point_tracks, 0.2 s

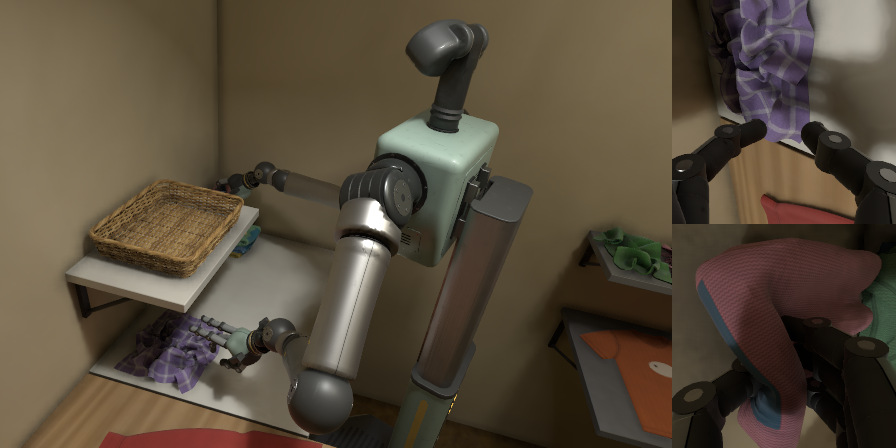R -421 -100 1633, -79 30 53, 51 81 30, 4, tips 0 -11 144, 23 4 145, 0 11 148, -23 3 145. L -298 337 1156, -73 36 58, 54 82 17, 24, tips 0 22 145, 23 -99 132, 0 -20 146, -23 -102 129. Base. Camera 1833, 13 -84 -53
0: (241.4, 183.8, 1.570)
1: (216.9, 192.6, 1.630)
2: (220.7, 198.1, 1.637)
3: (0.000, -0.011, 0.144)
4: (0.023, 0.004, 0.145)
5: (0.000, 0.011, 0.148)
6: (-0.023, 0.003, 0.145)
10: (247.8, 344.6, 1.086)
11: (223.9, 360.9, 1.160)
12: (213.8, 347.7, 1.152)
13: (0.000, 0.022, 0.145)
14: (0.023, -0.099, 0.132)
15: (0.000, -0.020, 0.146)
16: (-0.023, -0.102, 0.129)
base: (0.000, 0.000, 0.000)

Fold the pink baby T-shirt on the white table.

0: (242.0, 185.9, 1.574)
1: (217.8, 195.0, 1.635)
2: (221.0, 199.6, 1.641)
3: (0.000, 0.002, 0.138)
4: (0.023, 0.000, 0.144)
5: (0.000, -0.001, 0.143)
6: (-0.023, -0.001, 0.143)
10: (247.9, 344.7, 1.086)
11: (223.9, 361.0, 1.159)
12: (213.8, 347.7, 1.152)
13: (0.000, 0.021, 0.145)
14: (0.023, -0.103, 0.128)
16: (-0.023, -0.103, 0.129)
